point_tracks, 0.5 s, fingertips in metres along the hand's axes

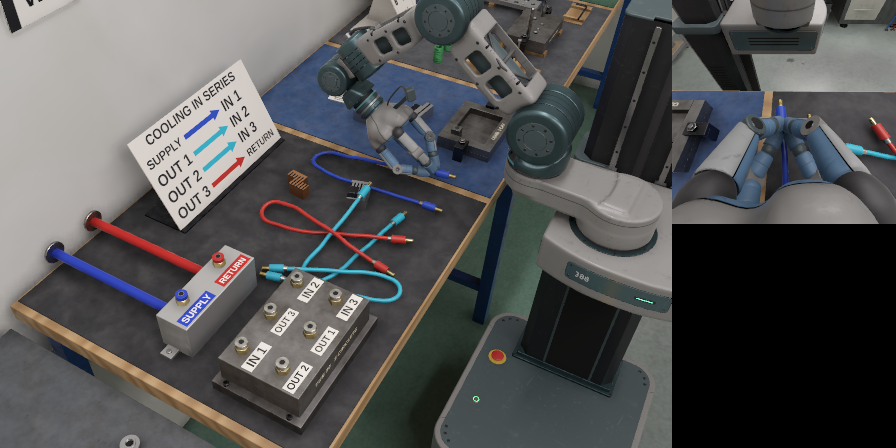R 191 -121 1463, 71 70 10, -70 70 10, 3, tips 0 -9 159, 7 0 159, 0 13 156, -13 0 156. Base. Camera 1833, 0 -73 -69
0: (386.8, 123.0, 1.451)
1: (431.7, 160.6, 1.462)
2: (423.8, 168.4, 1.464)
3 thumb: (0.000, -0.009, 0.159)
4 index: (0.007, 0.000, 0.159)
5 middle: (0.000, 0.013, 0.156)
6 ring: (-0.013, 0.000, 0.156)
base: (0.000, 0.000, 0.000)

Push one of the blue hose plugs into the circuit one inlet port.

0: (388.5, 111.2, 1.426)
1: (432.2, 151.3, 1.440)
2: (424.9, 158.1, 1.442)
3 thumb: (0.000, 0.029, 0.129)
4 index: (-0.043, 0.000, 0.110)
5 middle: (0.000, -0.031, 0.117)
6 ring: (0.031, 0.000, 0.117)
